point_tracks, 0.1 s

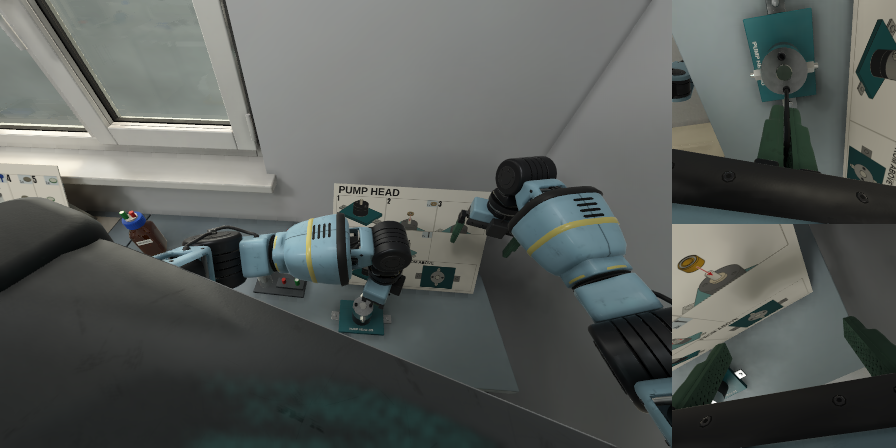R 350 49 649, 1 66 75, 93 28 -25, 110. L 98 178 635, 1 66 75, 43 -68 59, 4. Base. Head 22 48. Camera 721, 0 -67 -74
0: (501.5, 208.5, 0.559)
1: (451.1, 235.5, 0.666)
2: (508.0, 251.3, 0.633)
10: (382.5, 271.2, 0.545)
11: (377.9, 293.5, 0.642)
12: (374.6, 301.9, 0.628)
base: (0.000, 0.000, 0.000)
head: (0.384, 0.839)

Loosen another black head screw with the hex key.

0: (501.5, 208.5, 0.559)
1: (451.1, 235.5, 0.665)
2: (508.0, 251.3, 0.632)
10: (382.4, 268.8, 0.550)
11: (375.2, 291.6, 0.647)
12: (376.7, 299.4, 0.633)
